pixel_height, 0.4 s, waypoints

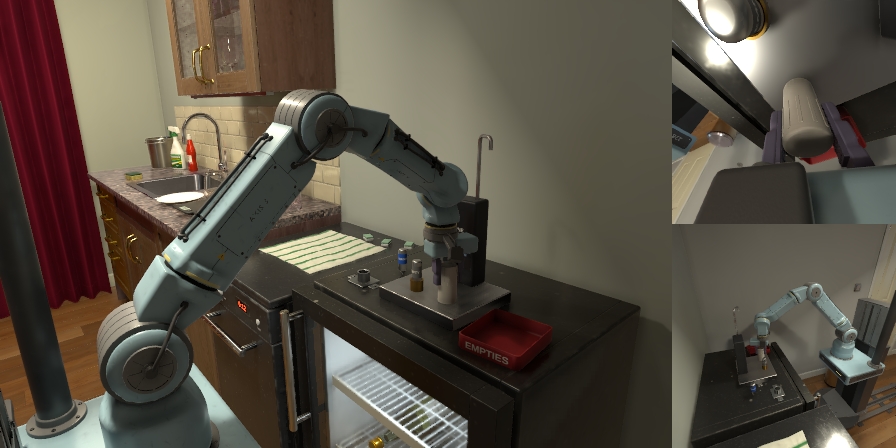R 200 386 885, 0 100 -1, 95 0 31, 38. Base. Camera 474, -1 28 96, 100 4 0

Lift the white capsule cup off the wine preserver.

R438281081500505500511 B500500500
